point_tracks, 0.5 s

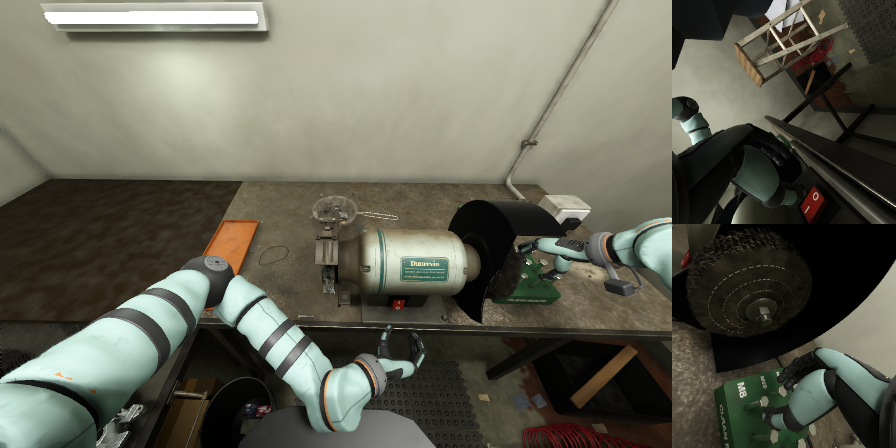R 452 102 515, 5 70 72, -49 -61 62, 34, tips 13 16 104, 17 63 106, 3 63 105. L 141 240 486, 32 -44 84, -91 -37 16, 35, tips 13 -15 104, 18 -63 105, 4 -63 105. Base. Head 2 40. Camera 550, 0 -73 -68
0: (568.0, 232.7, 0.429)
1: (544.4, 276.3, 0.498)
2: (519.7, 259.0, 0.532)
3: (0.013, 0.016, 0.104)
4: (0.017, 0.063, 0.106)
5: (0.003, 0.063, 0.105)
10: (394.2, 392.9, 0.386)
11: (387.7, 327.6, 0.491)
12: (412.2, 339.1, 0.482)
13: (0.013, -0.015, 0.104)
14: (0.018, -0.063, 0.105)
15: (0.004, -0.063, 0.105)
base: (0.000, 0.000, 0.000)
head: (0.031, 0.699)

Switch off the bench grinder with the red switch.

0: (621.6, 212.0, 0.360)
1: (585.6, 266.1, 0.429)
2: (554.1, 246.8, 0.464)
4: (0.017, 0.063, 0.105)
10: (394.2, 393.0, 0.386)
11: (387.7, 327.7, 0.491)
12: (412.2, 339.2, 0.482)
